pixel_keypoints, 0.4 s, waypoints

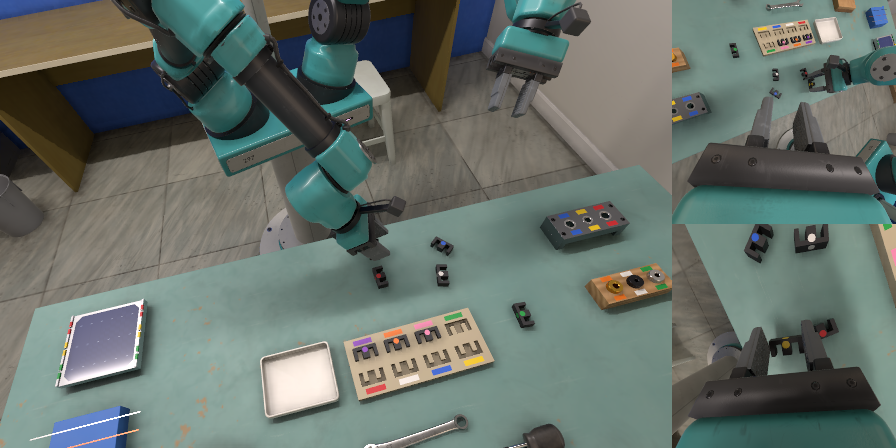R 84 38 719, 63 48 61, -2 79 -61, 41. L 274 -189 571, -28 94 18, -95 -30 9, 28. Camera 663, -9 -59 -80

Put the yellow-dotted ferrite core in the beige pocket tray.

R529493477572547423563577429 L698205500
